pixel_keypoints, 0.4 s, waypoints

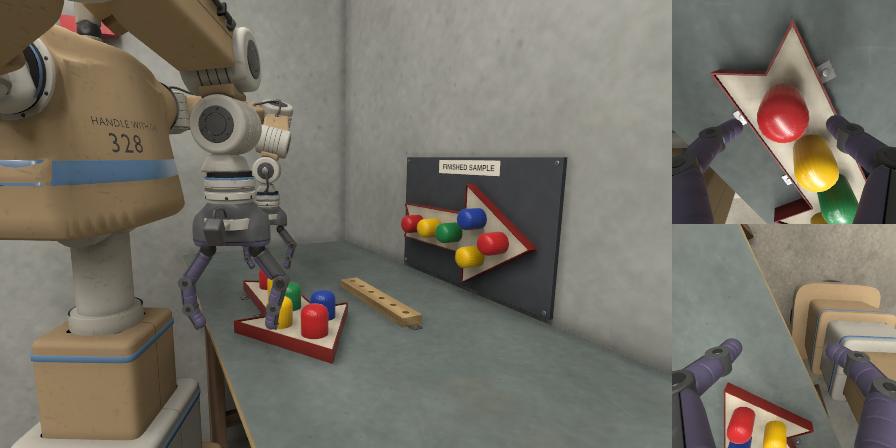R -127 118 518, 0 99 16, -100 0 2, 75, tips 0 -46 146, 0 45 146. L -170 100 1046, 0 99 16, 100 1 -4, 74, tips 0 46 146, 0 -45 146. Base. Camera 351, 0 -99 -16

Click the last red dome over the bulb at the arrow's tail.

R395498500438638500360637500t500500500i500500500 L445450473466522473426522473t500500500i500499500
